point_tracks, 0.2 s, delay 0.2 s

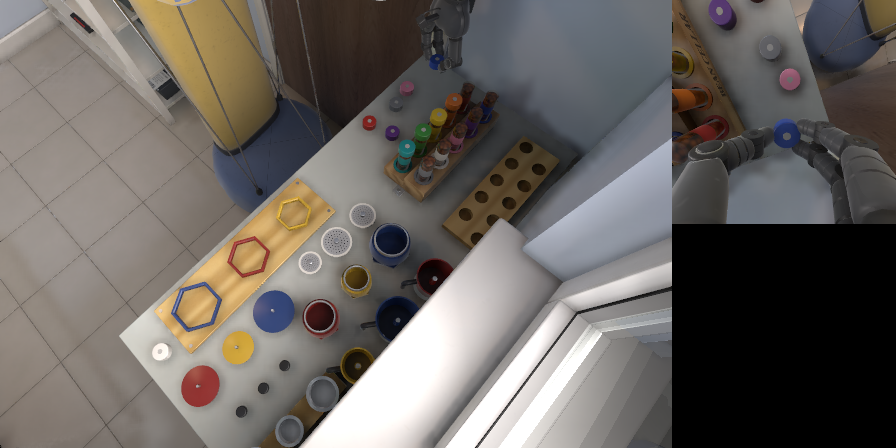R 258 -413 981, 5 35 93, -36 -87 35, 24, tips 0 -23 175, 15 25 177, -15 22 177. Base. Camera 1655, -4 -35 -94
0: (448.8, 17.2, 0.869)
1: (442.0, 64.1, 0.973)
2: (434.2, 51.5, 0.988)
3: (0.000, -0.023, 0.175)
4: (0.015, 0.025, 0.177)
5: (-0.015, 0.022, 0.177)
base: (0.000, 0.000, 0.000)

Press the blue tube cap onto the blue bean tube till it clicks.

0: (480.6, 17.5, 0.793)
1: (467.8, 66.2, 0.900)
2: (461.8, 57.1, 0.910)
3: (0.000, 0.004, 0.163)
4: (0.015, 0.000, 0.168)
5: (-0.015, -0.001, 0.169)
